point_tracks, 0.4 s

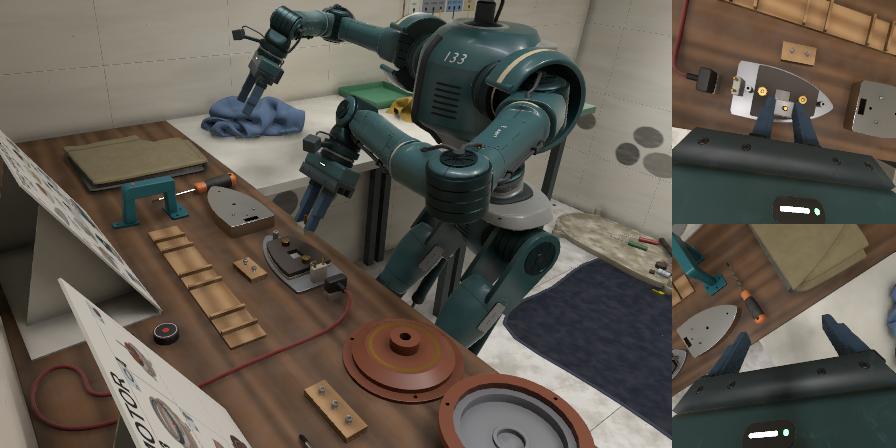R -219 -291 1306, -51 81 30, -26 -47 85, 100. L -54 -7 999, -44 89 15, -58 -40 71, 25. Base. Camera 558, 4 -88 -48
0: (267.6, 57.2, 1.271)
1: (247.2, 109.4, 1.255)
2: (241.4, 95.4, 1.357)
10: (334.3, 160.5, 0.981)
11: (299.2, 214.6, 1.015)
12: (312.4, 224.3, 0.983)
base: (0.000, 0.000, 0.000)

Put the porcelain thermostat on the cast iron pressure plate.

10: (324.6, 173.9, 0.980)
11: (291.1, 228.6, 1.011)
12: (301.1, 236.6, 0.986)
